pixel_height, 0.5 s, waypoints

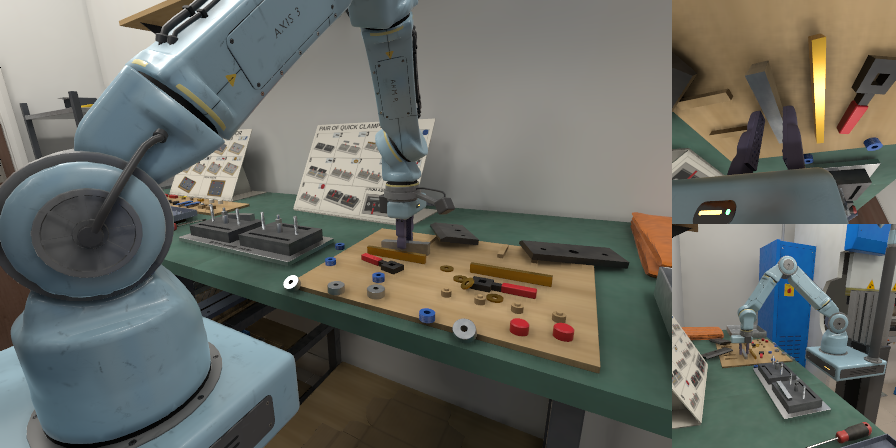R 121 235 665, 1 100 0, -56 0 -83, 23. Base. Camera 267, -2 28 96, 100 6 0

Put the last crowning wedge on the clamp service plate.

R402241031500500500486 B500500500
